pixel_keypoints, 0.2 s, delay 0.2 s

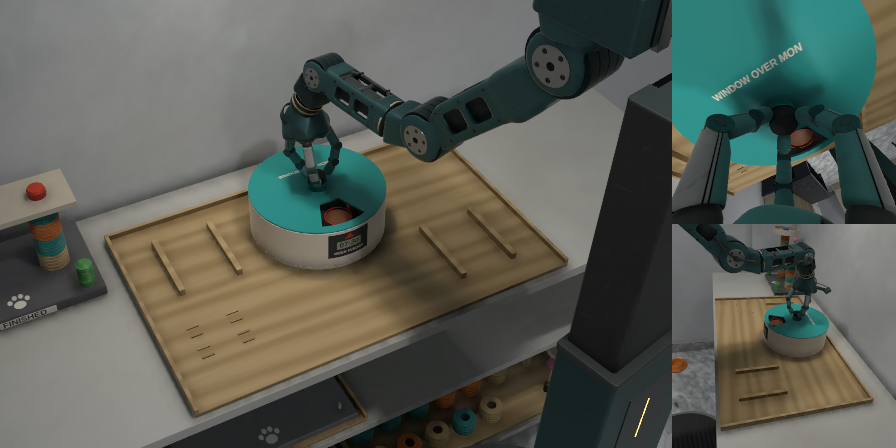R -39 -102 1895, 17 80 57, 85 18 -50, 32, tips 0 -24 153, 21 12 152, -22 12 153. Base. Camera 1333, 0 -74 -67

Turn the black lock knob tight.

R467355491466431491495415508t500493500i506503500m494503500 B500500500
